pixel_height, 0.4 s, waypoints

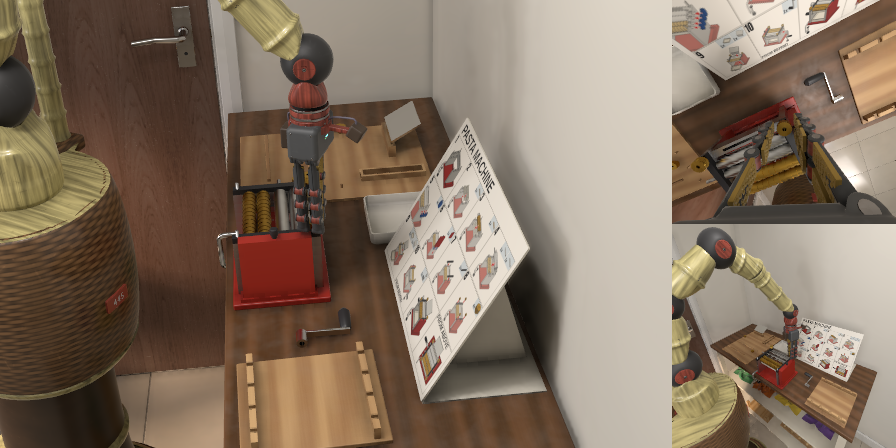R -77 869 1442, -1 100 -2, -30 -2 -95, 32. Base. Camera 1026, -2 52 85, 100 5 0

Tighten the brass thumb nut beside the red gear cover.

R314214157500500500483 B500500500
